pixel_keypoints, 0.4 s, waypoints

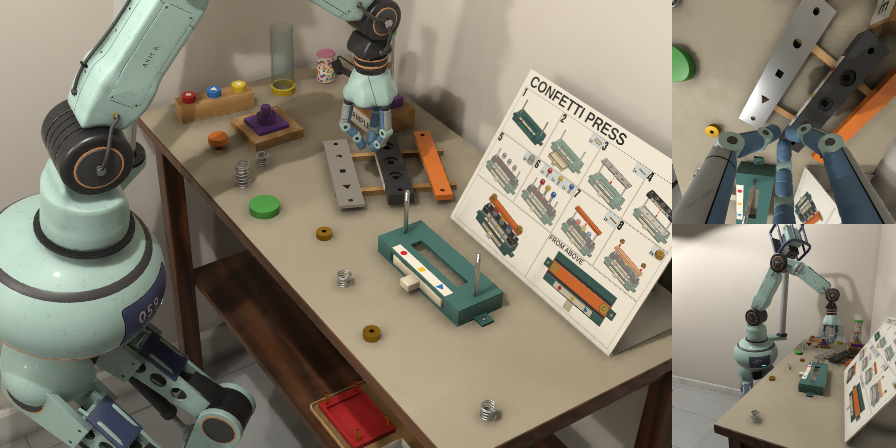R 61 -151 1898, 0 80 60, 98 -11 15, 8, tips 0 -13 147, 9 5 147, -10 6 147. Camera 1895, 0 -81 -59

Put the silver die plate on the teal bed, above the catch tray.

R533288501523377500540374501t500495500i507504499m494503499
